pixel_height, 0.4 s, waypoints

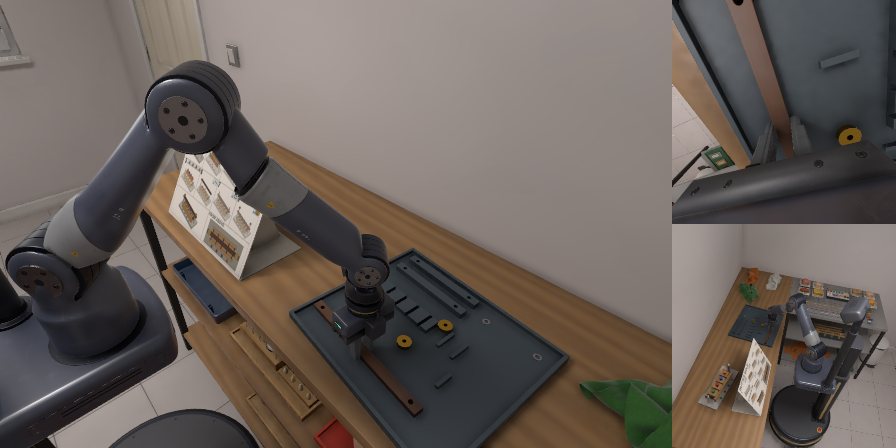R 48 628 480, 0 100 0, 81 0 58, 21. Base. Camera 649, 0 57 82, 100 0 0

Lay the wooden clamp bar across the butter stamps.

R361339041500500500492
